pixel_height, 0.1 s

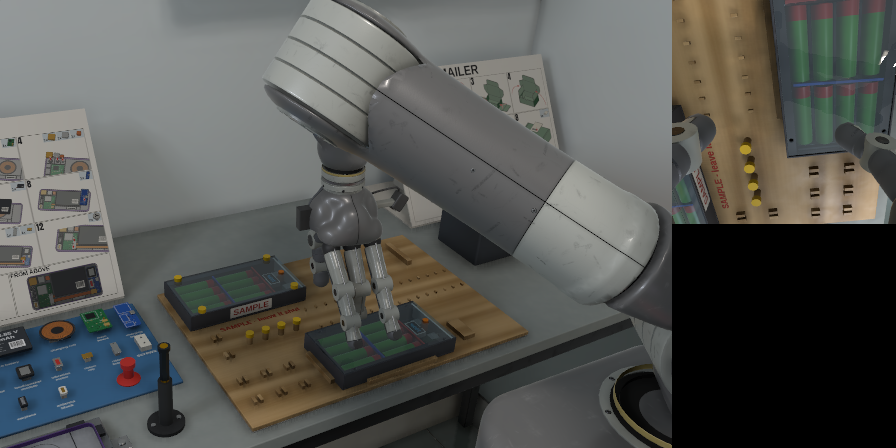R 50 636 973, 4 100 -2, 39 -3 -92, 92, tips 0 -65 176, 30 119 162, 0 51 178, -30 124 157. Camera 720, 3 47 88, 100 -7 0

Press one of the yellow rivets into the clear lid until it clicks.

R316295082500505501481t500510500i500505495m500487487r500500500
